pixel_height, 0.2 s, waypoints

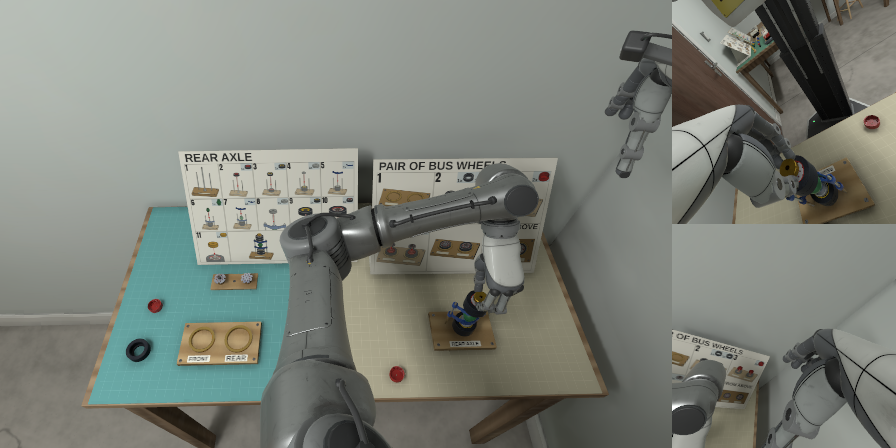R 371 355 411, 0 100 0, 40 0 92, 104, tips 9 -10 133, 25 112 135, 7 113 135, -11 113 131. L 288 732 368, 0 100 1, -15 0 99, 18, tips 16 -33 134, 26 -67 135, 7 -66 135, -11 -47 60. Base. Camera 908, -1 80 60, 100 1 0

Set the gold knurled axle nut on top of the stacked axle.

R619134553500500500500 L481295176500551501485t499486495i498508497m499506498r500500500 B500500500
